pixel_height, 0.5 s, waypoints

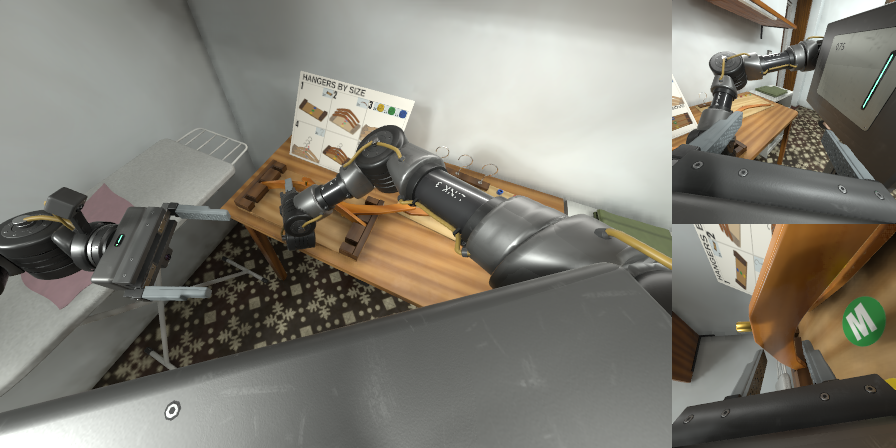R -141 554 487, -23 20 95, 27 95 -13, 50. L -183 298 144, 99 12 2, 1 6 -100, 110. Base. Camera 645, 0 84 54, 100 0 0

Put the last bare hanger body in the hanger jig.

R290200091490497504495 L210249347500500500500 B500500500
